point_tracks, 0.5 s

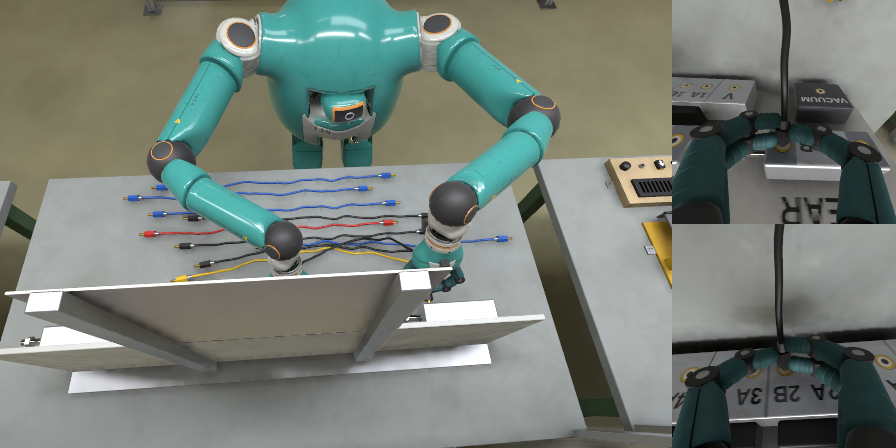R -97 201 865, 0 73 69, 100 -4 4, 8, tips 0 -15 129, 12 8 131, -12 12 132. L 182 135 768, -1 71 70, 100 -4 5, 8, tips 0 13 129, 12 -10 131, -12 -14 132. Base. Camera 931, 3 -44 -90
0: (287.5, 279.0, 0.782)
1: (285.8, 312.9, 0.864)
2: (298.2, 312.3, 0.865)
3: (0.000, -0.015, 0.129)
4: (0.012, 0.008, 0.131)
5: (-0.012, 0.012, 0.132)
10: (437.7, 250.8, 0.684)
11: (433.0, 290.1, 0.769)
12: (419.0, 290.8, 0.767)
13: (0.000, 0.013, 0.129)
14: (0.012, -0.010, 0.131)
15: (-0.012, -0.014, 0.132)
base: (0.000, 0.000, 0.000)

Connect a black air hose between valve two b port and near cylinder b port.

0: (287.5, 287.1, 0.774)
1: (287.7, 320.6, 0.856)
2: (296.7, 320.2, 0.856)
3: (0.000, 0.005, 0.116)
4: (0.012, -0.008, 0.120)
5: (-0.012, -0.007, 0.120)
10: (439.9, 259.6, 0.676)
11: (432.8, 298.5, 0.761)
12: (422.8, 299.0, 0.760)
13: (0.000, -0.004, 0.117)
14: (0.012, 0.005, 0.121)
15: (-0.012, 0.004, 0.120)
